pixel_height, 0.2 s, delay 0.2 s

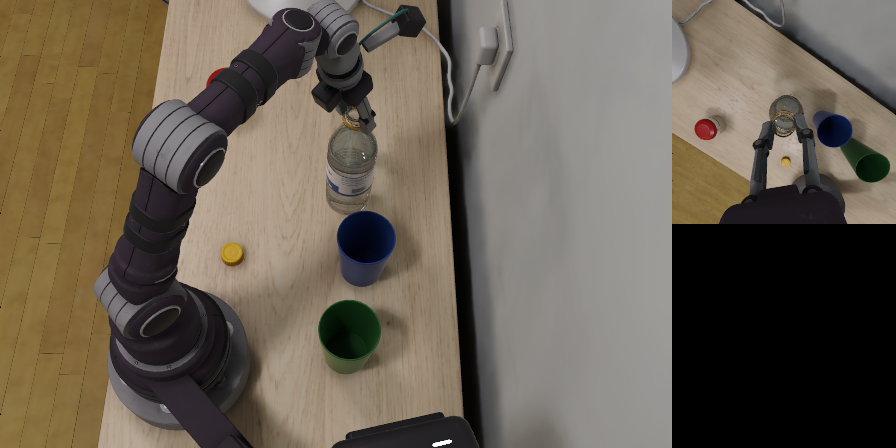R 46 667 470, 18 97 19, 74 0 -67, 26. Camera 879, 3 90 44, 100 -4 0

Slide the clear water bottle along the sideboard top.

R354113211500500500524
